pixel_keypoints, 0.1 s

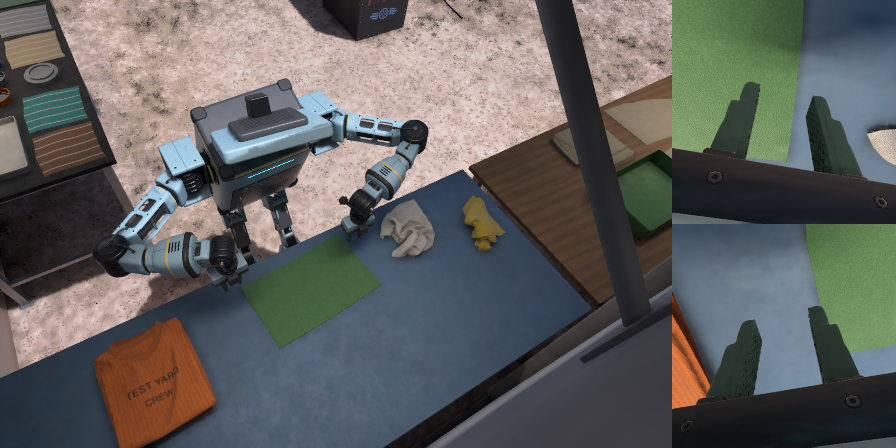R -329 189 1421, -6 54 84, 84 -43 34, 37. L 67 47 1653, -10 57 82, 88 -33 34, 37. Base. Camera 2323, 6 -56 -83

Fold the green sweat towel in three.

R387572495384605495400592495 L523502515525525514511534513 B500500500
